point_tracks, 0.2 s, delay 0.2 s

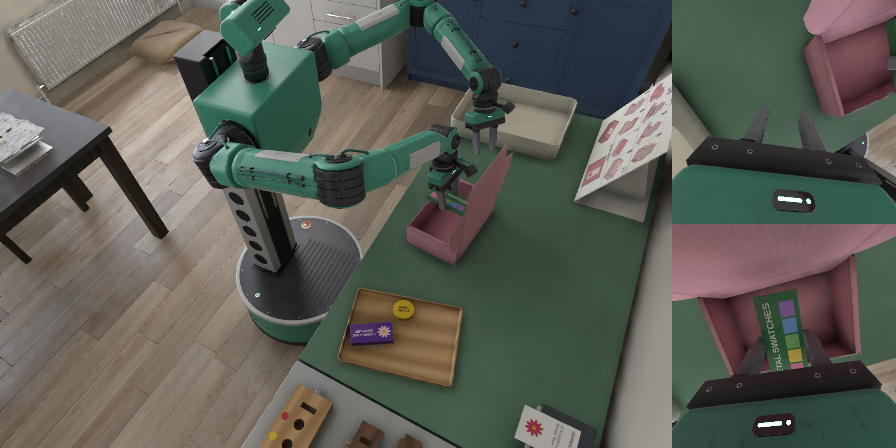R 329 -74 1333, 25 71 66, -65 63 -43, 56. L 465 -237 1436, 15 86 48, -93 28 -22, 45. Base. Camera 1135, -11 -63 -77
0: (444.5, 164.8, 1.254)
1: (455.6, 189.9, 1.349)
2: (441.3, 205.6, 1.317)
10: (484.1, 109.5, 1.378)
11: (474.8, 149.8, 1.429)
12: (492.6, 144.7, 1.444)
base: (0.000, 0.000, 0.000)

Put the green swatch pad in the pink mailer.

0: (457.2, 153.2, 1.281)
1: (466.9, 178.1, 1.377)
2: (454.9, 193.4, 1.344)
10: (484.1, 109.5, 1.379)
11: (474.9, 149.8, 1.430)
12: (492.6, 144.7, 1.444)
